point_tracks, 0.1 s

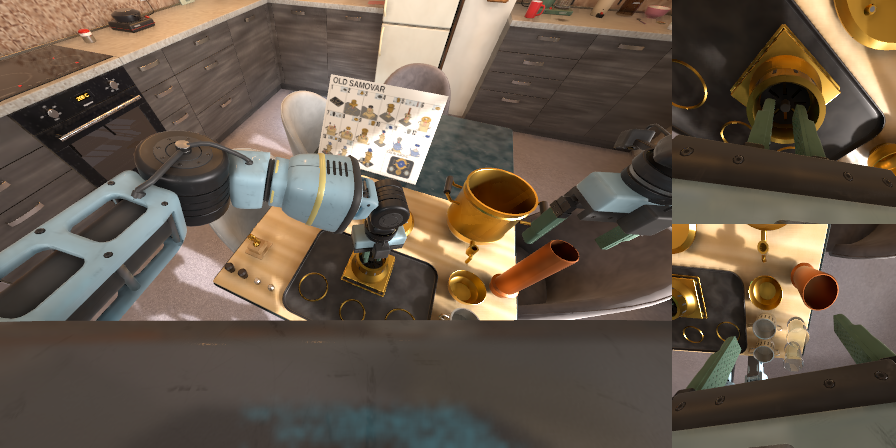R 388 23 373, 0 58 81, 100 7 -6, 110. L 92 84 579, 0 57 82, 99 -9 7, 23. Base. Head 0 54. Camera 1376, 0 -58 -81
0: (650.0, 185.2, 0.275)
1: (527.1, 234.0, 0.377)
2: (609.2, 240.0, 0.369)
10: (378.2, 230.1, 0.481)
11: (378.9, 254.6, 0.581)
12: (362.6, 256.3, 0.578)
base: (0.000, 0.000, 0.000)
head: (-0.001, 0.950)

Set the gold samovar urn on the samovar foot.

0: (648.3, 159.3, 0.288)
1: (538.8, 208.9, 0.395)
2: (601.1, 223.6, 0.376)
10: (371.4, 221.2, 0.449)
11: (373.3, 248.9, 0.549)
12: (356.1, 250.5, 0.546)
